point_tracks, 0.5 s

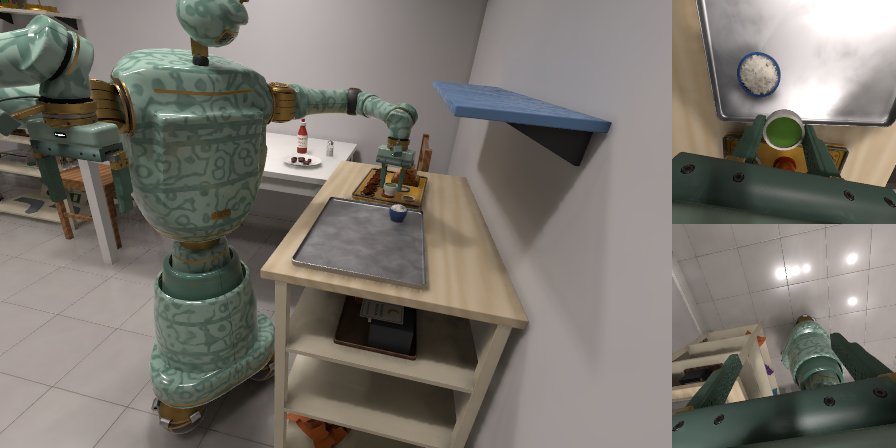R -394 -41 553, -9 89 44, -98 -15 11, 110. L 177 -123 1109, -9 89 44, -92 -24 31, 45. Base. Camera 460, 8 -89 -44
0: (71.4, 121.4, 0.500)
1: (127.4, 203.4, 0.546)
2: (54.1, 192.2, 0.560)
10: (396.1, 147.8, 1.056)
11: (380.3, 182.6, 1.119)
12: (399.9, 186.8, 1.099)
base: (0.000, 0.000, 0.000)

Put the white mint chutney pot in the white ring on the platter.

0: (71.3, 121.4, 0.500)
1: (127.3, 203.5, 0.546)
2: (54.0, 192.3, 0.560)
10: (413.8, 148.2, 1.153)
11: (398.7, 180.3, 1.216)
12: (416.4, 183.9, 1.196)
